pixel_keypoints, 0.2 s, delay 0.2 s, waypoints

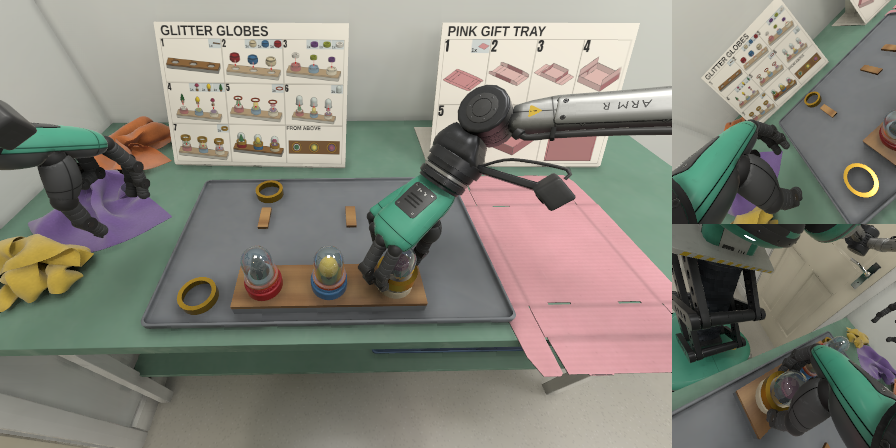R 91 66 410, 1 69 73, -85 39 -35, 50, tips 14 14 124, 24 79 125, 6 80 125, -10 43 56, -22 42 51. L -281 -22 363, 0 68 74, -16 73 -67, 55, tips 15 -11 124, 24 -82 126, 6 -81 125, -10 -40 66, -21 -39 60. Base. Head 0 35. Camera 417, 0 -68 -74

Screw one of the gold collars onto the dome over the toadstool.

R577477503582549506541585498t500494500i500506500m500505500r500499501l501500500 L214340499261507495302443503t500501500i500500500l500500500 B500500500 E499500
